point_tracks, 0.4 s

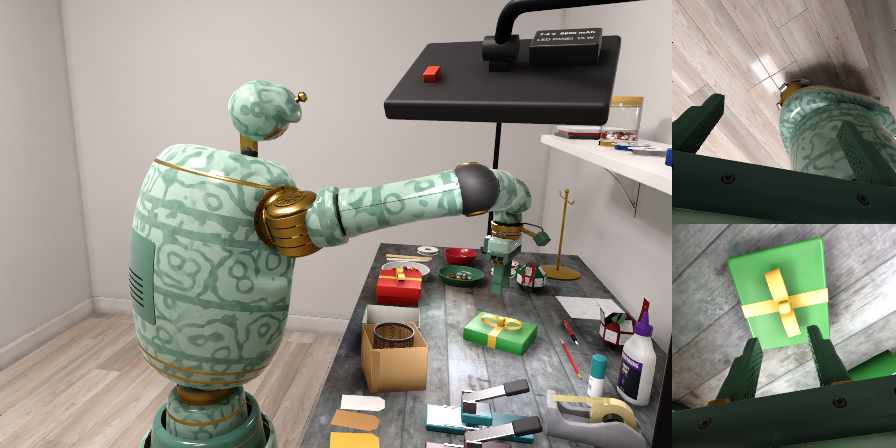R 384 144 1181, -2 97 24, -56 19 -80, 45. L -213 297 1538, -2 97 24, 56 21 -80, 110. Camera 1307, 1 -97 -24
0: (505.1, 235.3, 1.152)
1: (504.0, 281.1, 1.207)
2: (495.7, 289.1, 1.155)
10: (264.0, 283.7, 1.510)
11: (274.6, 329.0, 1.486)
12: (255.4, 313.6, 1.590)

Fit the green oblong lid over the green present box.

0: (507.5, 249.6, 1.152)
1: (506.3, 294.7, 1.207)
2: (499.4, 303.6, 1.154)
10: (264.0, 283.8, 1.510)
11: (274.6, 329.1, 1.486)
12: (255.4, 313.6, 1.590)
